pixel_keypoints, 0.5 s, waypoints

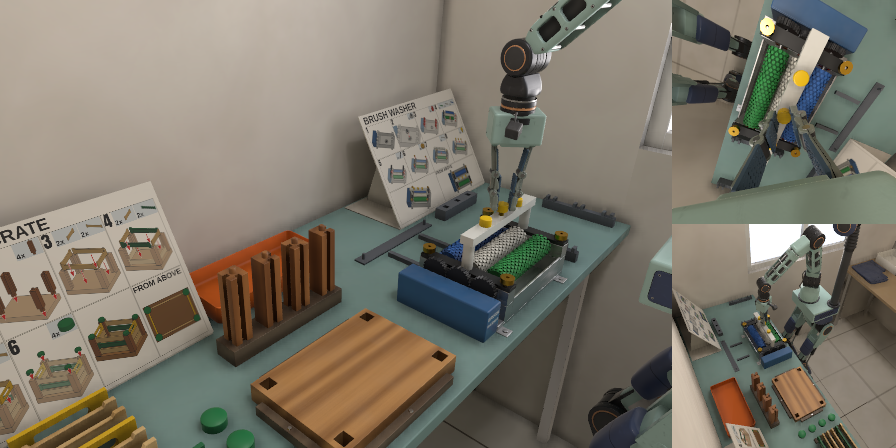R 338 -50 1128, -1 90 44, -100 -4 6, 22. Base. Camera 654, 0 -89 -45

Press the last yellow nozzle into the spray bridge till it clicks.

R673388506670472507659472506
